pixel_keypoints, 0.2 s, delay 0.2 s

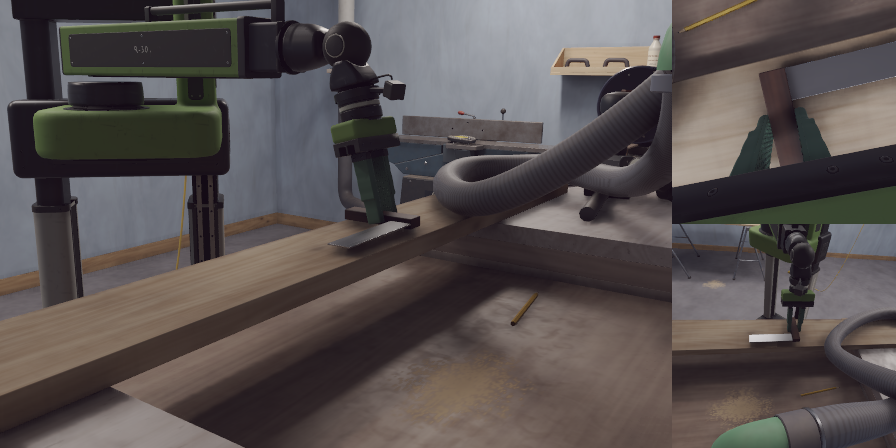R 70 -16 1024, 21 98 6, -60 18 -78, 28. Camera 346, 0 -98 -22

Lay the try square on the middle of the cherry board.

R529377502548490492541494513
